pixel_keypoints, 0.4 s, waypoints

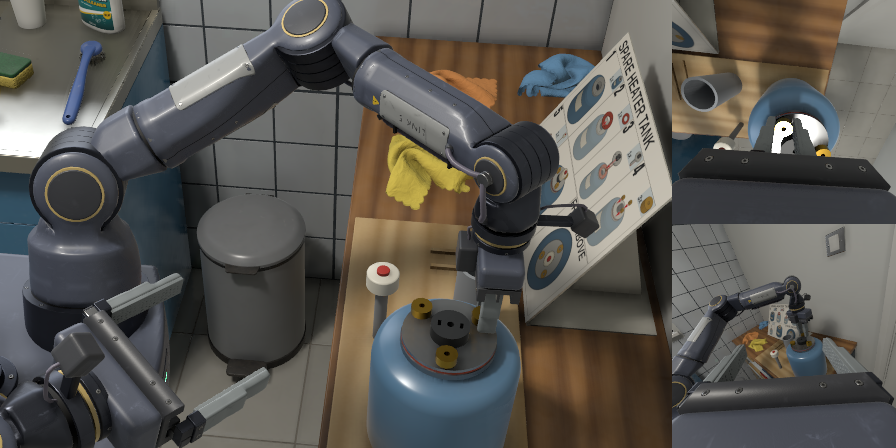R -109 95 799, 70 -35 63, 67 64 -39, 110. L 178 104 1089, -2 75 66, -9 66 -75, 24. Base. Camera 1773, 2 -75 -66

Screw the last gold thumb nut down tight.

R255759500330588500422741500 L662520500645659495651606504 B500500500
